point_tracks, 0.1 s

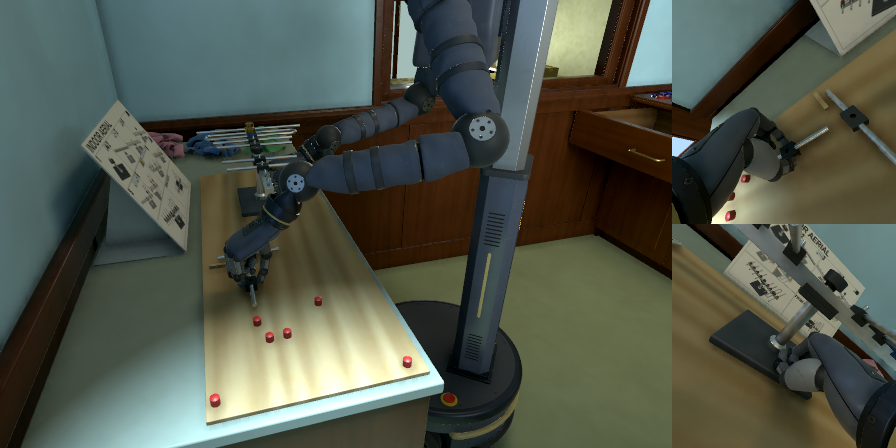R -174 -82 1256, -33 88 33, -90 -19 -39, 0, tips 34 67 98, 20 42 63, 5 40 64, -10 37 58, -22 37 54. L -166 106 858, 1 89 46, 96 -13 24, 10, tips 15 -28 124, 15 -63 126, 6 -43 74, -10 -40 66, -22 -39 60. Base. Camera 1298, -1 -89 -46
0: (285.9, 154.4, 1.216)
1: (276.8, 194.8, 1.260)
2: (270.1, 193.3, 1.252)
3: (0.034, 0.067, 0.098)
4: (0.020, 0.042, 0.063)
5: (0.005, 0.040, 0.064)
6: (-0.010, 0.037, 0.058)
7: (-0.022, 0.037, 0.054)
10: (242.3, 222.5, 0.803)
11: (256.6, 276.5, 0.862)
12: (241.0, 279.0, 0.855)
13: (0.015, -0.028, 0.124)
14: (0.015, -0.063, 0.126)
15: (0.006, -0.043, 0.074)
16: (-0.010, -0.040, 0.066)
17: (-0.022, -0.039, 0.060)
base: (0.000, 0.000, 0.000)

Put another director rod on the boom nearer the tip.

0: (286.9, 159.2, 1.225)
1: (278.4, 199.0, 1.271)
2: (271.7, 197.6, 1.263)
3: (0.032, 0.057, 0.107)
4: (0.020, 0.042, 0.064)
7: (-0.022, 0.037, 0.055)
10: (241.5, 223.0, 0.804)
11: (253.4, 277.3, 0.861)
12: (243.0, 279.0, 0.856)
13: (0.015, -0.033, 0.123)
14: (0.016, -0.057, 0.124)
15: (0.006, -0.043, 0.073)
17: (-0.021, -0.039, 0.059)
